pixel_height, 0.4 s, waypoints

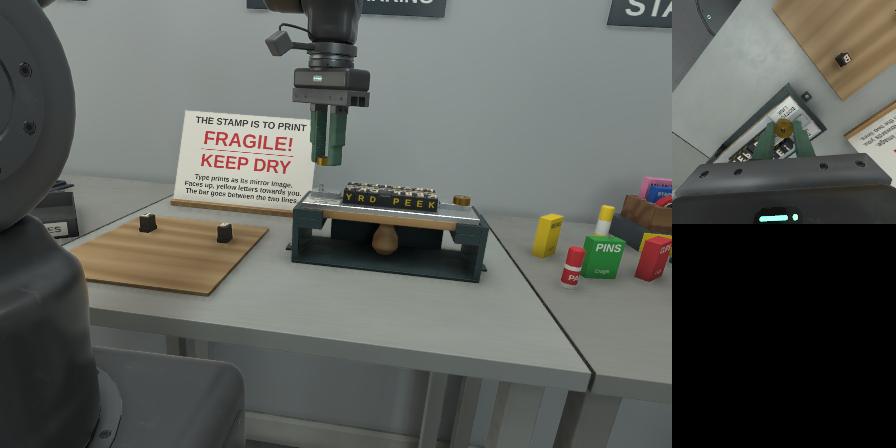R -8 93 617, 0 100 -1, -71 1 71, 24. Base. Camera 251, 2 31 95, 100 -6 0

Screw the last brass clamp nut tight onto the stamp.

R324152158500467501494
